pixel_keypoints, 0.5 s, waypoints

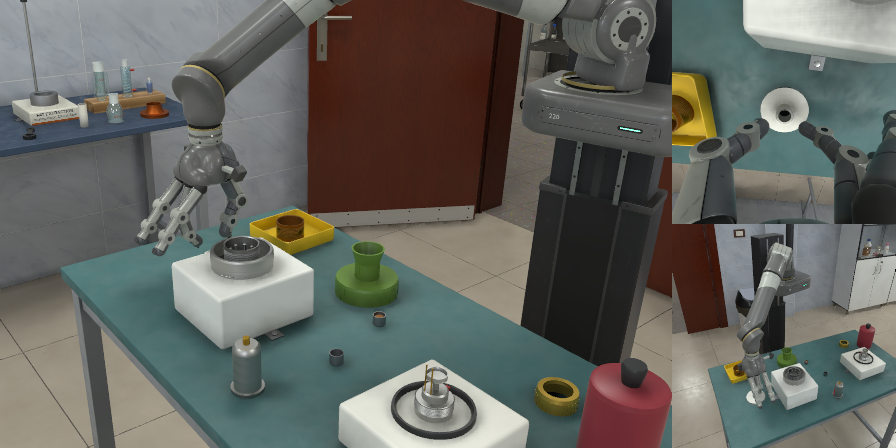R -233 13 1341, -2 92 40, -73 26 -63, 39, tips 0 -32 176, 30 124 157, 0 30 178, -30 125 157. Camera 627, 2 -92 -40

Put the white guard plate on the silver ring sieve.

R371447511388529512359543509t500500500i500499501m500501500r500500500
